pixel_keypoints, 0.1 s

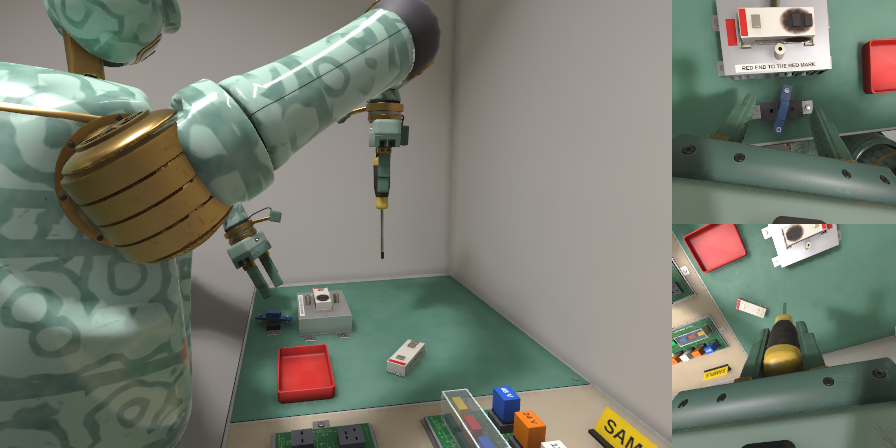R 89 -75 778, -2 98 19, -1 -19 98, 29. L -142 138 885, 48 87 8, -17 18 -97, 65. Base. Camera 388, -3 -98 -19

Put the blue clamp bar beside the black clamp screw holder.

R547346500545442519544440482 L434493488451580477458557515 B500500500
